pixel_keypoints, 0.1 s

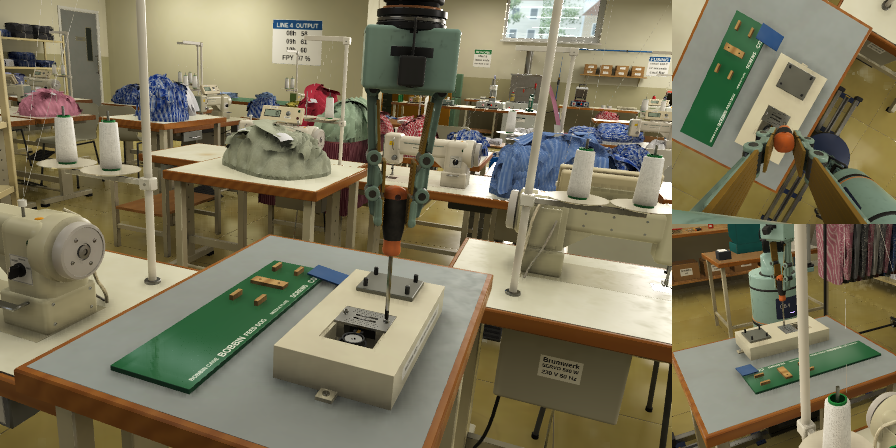R 84 -24 768, -5 96 28, 100 6 0, 32. Base. Camera 417, 5 -96 -28

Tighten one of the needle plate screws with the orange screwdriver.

R565346499551473494564472503
